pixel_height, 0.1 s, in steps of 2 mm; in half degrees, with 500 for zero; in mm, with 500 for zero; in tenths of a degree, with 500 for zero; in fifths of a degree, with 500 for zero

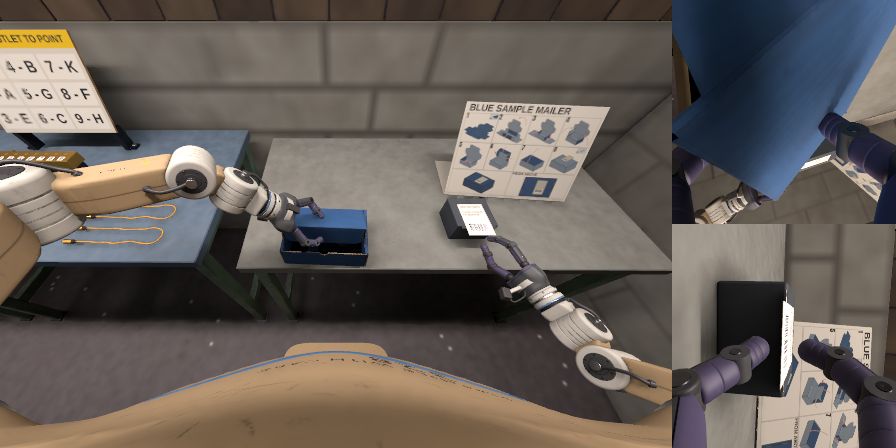R 416 530 309, -34 12 93, 0 -99 13, 19, tips 0 -18 146, 0 17 147. L -44 484 338, 62 76 18, 4 -27 96, 49, tips 0 32 145, 0 -34 146. Base. Head 0 54. Camera 1411, 0 81 58, 100 0 0

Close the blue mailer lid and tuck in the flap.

R488244441500500500501t500500500i500500500 L318232455517500499486t500498500i500507499 B500500500
